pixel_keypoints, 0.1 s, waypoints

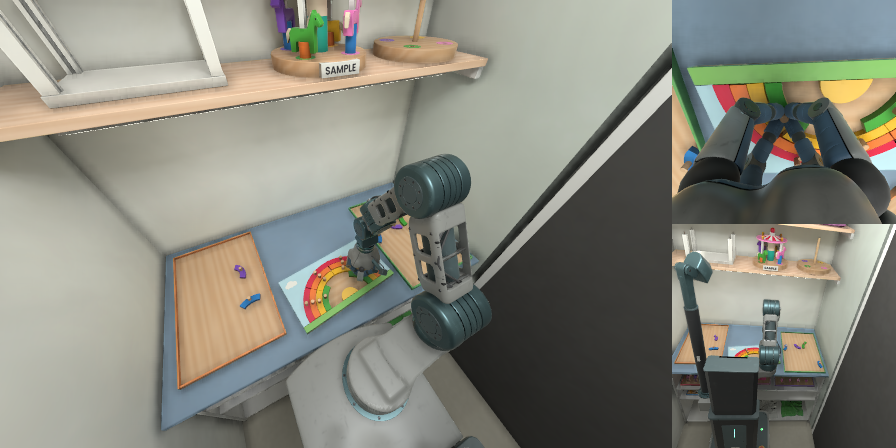R 96 185 856, 0 69 73, -98 -16 15, 8, tips 0 -13 157, 14 0 158, 0 14 158, -13 0 157. Base. Camera 788, 0 -69 -73

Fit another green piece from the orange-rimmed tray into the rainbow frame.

R527543501530573499518569503t500491500i509500499m500510499r491500500 B500500500
